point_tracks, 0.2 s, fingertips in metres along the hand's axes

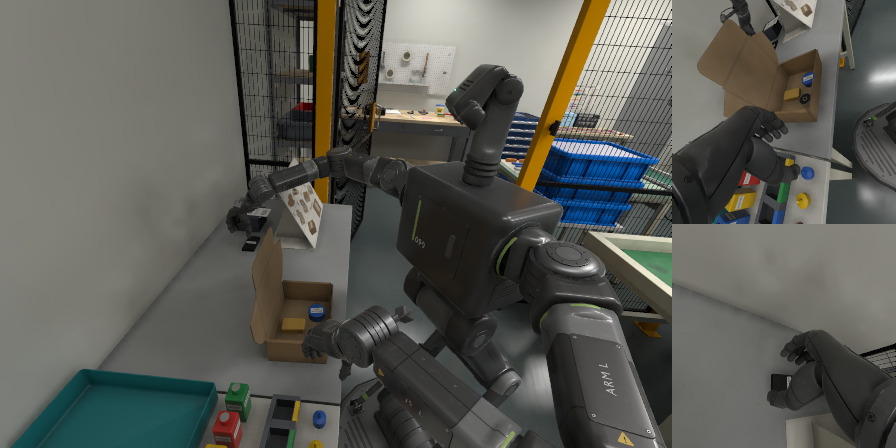R -360 29 1131, -5 87 49, -90 -26 36, 59, tips 15 10 125, 21 83 126, 4 83 125, -12 84 122, -28 86 109. L -6 288 629, -5 87 49, 55 43 -71, 53, tips 15 -13 125, 21 -80 125, 4 -81 126, -13 -82 122, -28 -84 109. Base. Camera 1523, 5 -87 -49
0: (236.0, 201.9, 1.072)
1: (247.7, 233.6, 1.117)
2: (231.4, 228.0, 1.145)
3 thumb: (0.015, 0.010, 0.125)
4 index: (0.021, 0.083, 0.126)
5 middle: (0.004, 0.083, 0.125)
6 ring: (-0.012, 0.084, 0.122)
7 little: (-0.028, 0.086, 0.109)
10: (335.3, 319.7, 0.571)
11: (342.1, 374.1, 0.604)
12: (323.2, 347.8, 0.655)
13 thumb: (0.015, -0.013, 0.125)
14 index: (0.021, -0.080, 0.125)
15 middle: (0.004, -0.081, 0.126)
16 ring: (-0.013, -0.082, 0.122)
17 little: (-0.028, -0.084, 0.109)
base: (0.000, 0.000, 0.000)

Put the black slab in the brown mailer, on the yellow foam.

0: (236.2, 200.8, 1.085)
1: (246.4, 232.8, 1.125)
2: (233.1, 225.8, 1.164)
10: (335.3, 319.7, 0.571)
11: (342.2, 374.2, 0.604)
12: (323.2, 347.7, 0.655)
14 index: (0.021, -0.081, 0.125)
15 middle: (0.004, -0.080, 0.126)
16 ring: (-0.013, -0.081, 0.122)
